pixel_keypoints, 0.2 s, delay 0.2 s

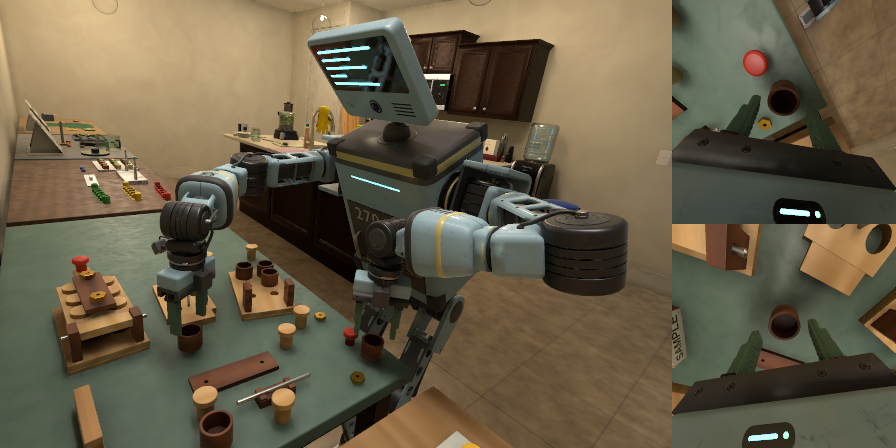R -296 191 728, -10 95 31, 30 -27 92, 64. L 82 221 759, -10 95 31, 99 14 -10, 64. Base. Camera 512, 10 -94 -31

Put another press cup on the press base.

R353582515 L546579500558660500516651500 B500500500
